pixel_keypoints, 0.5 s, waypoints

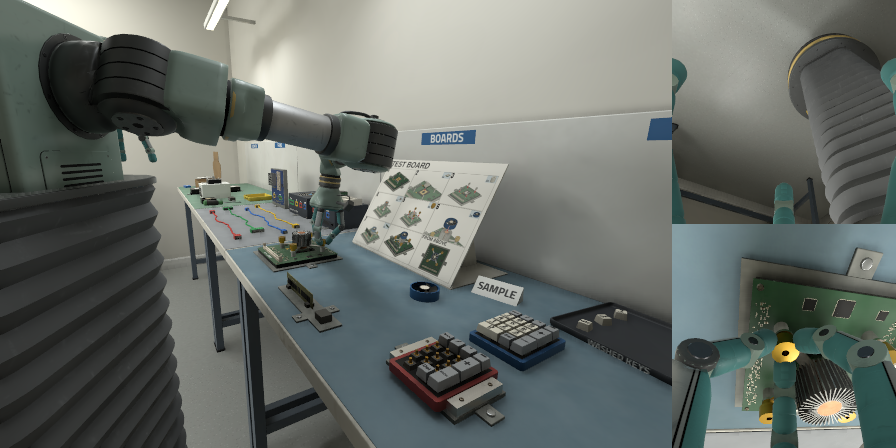R -38 44 929, -13 97 20, -98 -9 -19, 14, tips 0 -14 145, 13 9 146, -13 8 146. L -554 -171 844, 1 98 22, 100 0 -1, 142, tips 0 82 147, 71 -41 147, -71 -41 147. Base. Camera 300, -1 -97 -22

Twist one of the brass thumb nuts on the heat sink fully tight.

R491460494489523494482522502t500517491i477486485m521486485 L278326500 B500500500
